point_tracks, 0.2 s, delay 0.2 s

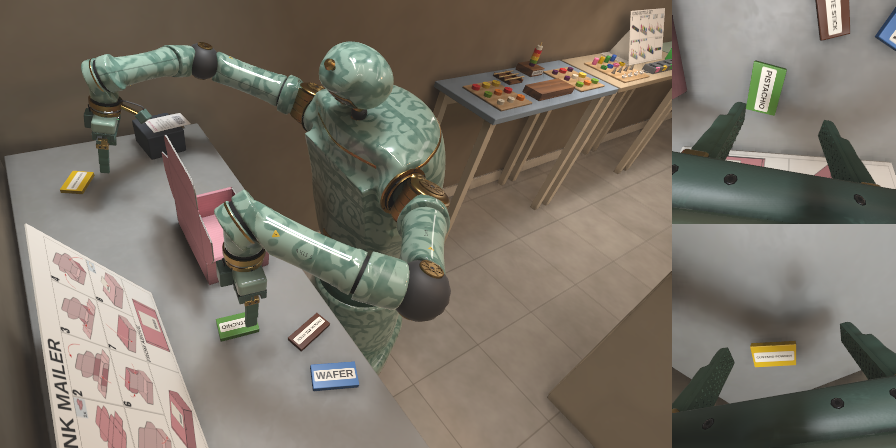R -570 -176 1060, -29 72 62, 22 69 -69, 110. L -170 145 788, -14 73 67, 40 66 -63, 76. Base. Camera 1636, 13 -73 -67
0: (105.3, 110.2, 0.985)
1: (111.2, 138.6, 1.105)
2: (103.5, 168.4, 1.015)
10: (243.5, 257.6, 0.708)
11: (250.8, 321.7, 0.758)
12: (237.5, 281.6, 0.819)
base: (0.000, 0.000, 0.000)

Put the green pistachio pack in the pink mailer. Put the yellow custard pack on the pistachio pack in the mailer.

0: (100.4, 111.6, 0.990)
1: (106.9, 139.4, 1.110)
2: (97.3, 169.2, 1.019)
10: (241.5, 258.4, 0.719)
11: (248.6, 321.6, 0.769)
12: (236.0, 282.0, 0.830)
